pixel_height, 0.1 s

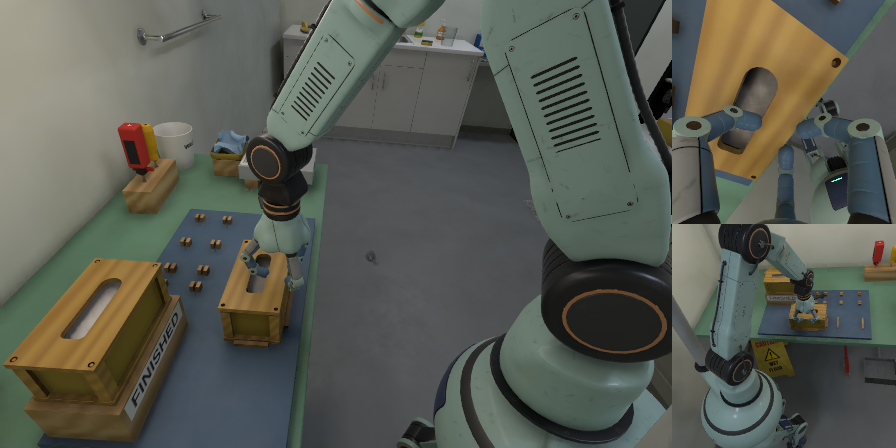R -62 474 465, 1 100 0, 100 -1 -3, 36, tips 0 -34 133, 18 13 131, -18 13 131. Base. Camera 572, 5 59 80, 100 -8 0

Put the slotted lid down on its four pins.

R283277095500500500485t500512494i501491498m499491498
